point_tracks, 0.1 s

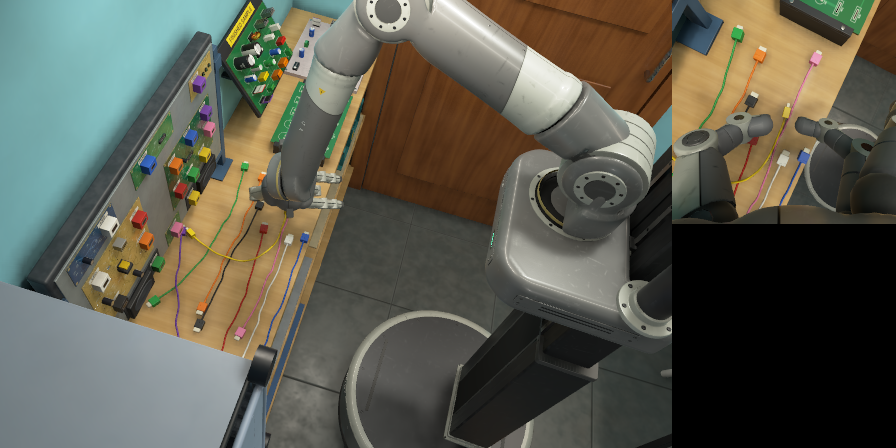R -120 -68 1311, -14 7 99, 99 -6 14, 25, tips 0 -25 158, 30 125 157, 0 23 160, -30 125 157. Base. Camera 1946, 11 -55 -83
0: (286.8, 187.4, 1.192)
1: (274.7, 194.7, 1.308)
2: (293.7, 193.7, 1.314)
3: (0.000, -0.025, 0.158)
4: (0.030, 0.125, 0.157)
5: (0.000, 0.023, 0.160)
6: (-0.030, 0.125, 0.157)
base: (0.000, 0.000, 0.000)

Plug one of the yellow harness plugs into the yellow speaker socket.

0: (286.1, 184.1, 1.215)
1: (277.3, 196.9, 1.331)
2: (296.2, 197.9, 1.334)
3: (0.000, -0.026, 0.158)
4: (0.030, 0.125, 0.156)
